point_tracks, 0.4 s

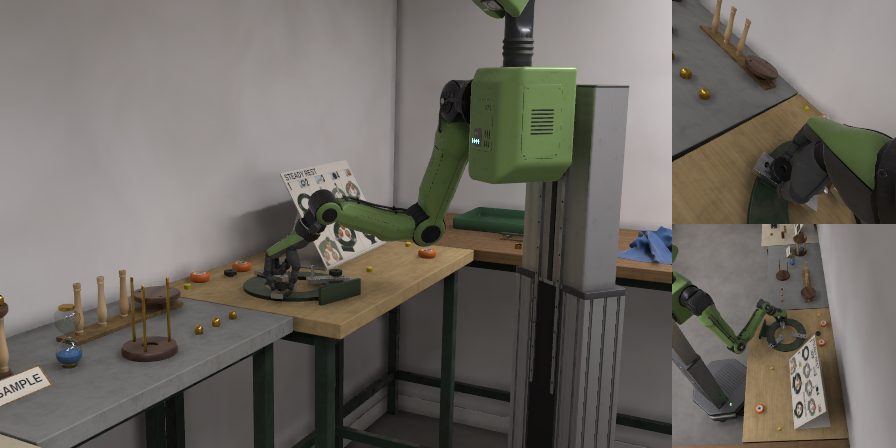R -132 149 1937, 0 98 18, -97 -4 23, 13, tips 7 28 124, 16 69 126, 7 44 69, -10 41 62. Base. Camera 537, 1 -98 -18
0: (280.4, 236.0, 1.915)
1: (287.6, 284.7, 1.933)
2: (274.5, 283.9, 1.940)
3: (0.007, 0.028, 0.124)
4: (0.016, 0.069, 0.126)
5: (0.007, 0.044, 0.069)
6: (-0.010, 0.041, 0.062)
base: (0.000, 0.000, 0.000)

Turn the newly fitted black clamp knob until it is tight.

0: (280.5, 235.2, 1.913)
1: (288.9, 284.0, 1.930)
2: (273.0, 282.9, 1.940)
3: (0.002, 0.024, 0.125)
4: (0.027, 0.070, 0.126)
base: (0.000, 0.000, 0.001)
